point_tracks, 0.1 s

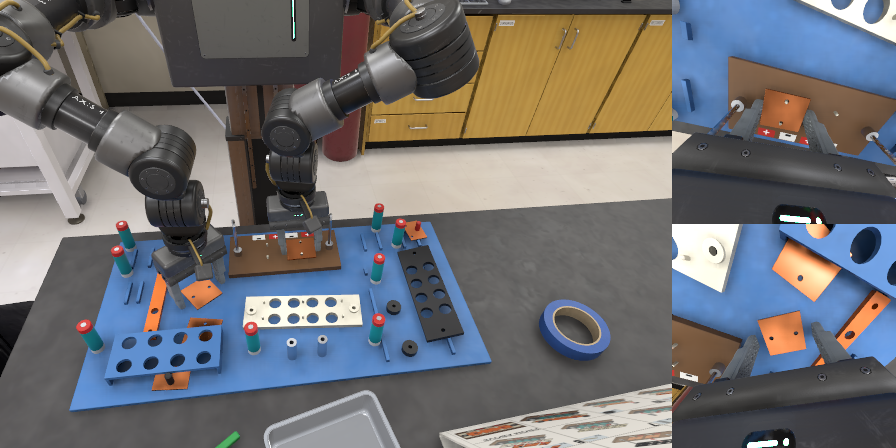R -252 120 789, -4 73 68, -70 46 -54, 74. L -72 44 863, 0 72 69, -99 10 -11, 57. Base. Camera 662, 5 -72 -69
0: (186.8, 242.5, 0.707)
1: (220.8, 274.2, 0.815)
2: (176.3, 301.9, 0.764)
10: (296.2, 199.5, 0.780)
11: (280.5, 246.6, 0.859)
12: (318.6, 242.5, 0.867)
base: (0.000, 0.000, 0.000)

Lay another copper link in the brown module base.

0: (186.7, 242.7, 0.707)
1: (211.8, 279.9, 0.804)
2: (186.3, 295.8, 0.775)
10: (296.4, 199.4, 0.780)
11: (283.2, 246.2, 0.860)
12: (316.3, 242.7, 0.867)
